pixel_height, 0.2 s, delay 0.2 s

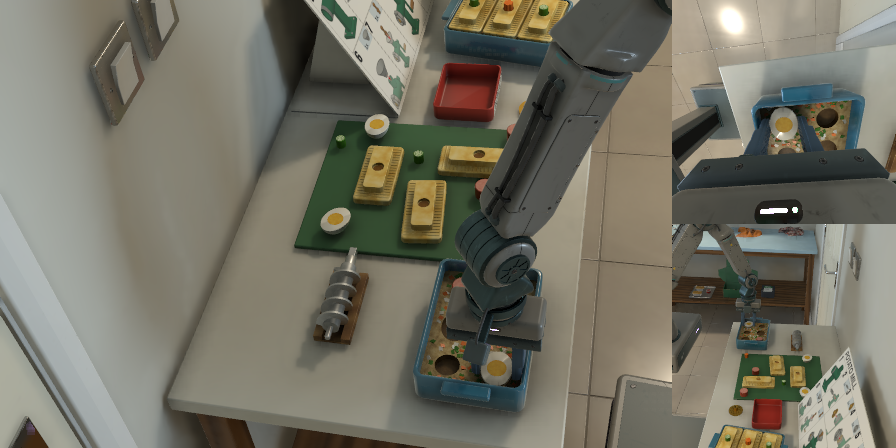R 73 1000 691, 0 100 0, -96 0 27, 39. Base. Camera 1047, -9 72 69, 99 13 0

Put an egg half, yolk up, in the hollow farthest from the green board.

R496364047500500500515 B500500500
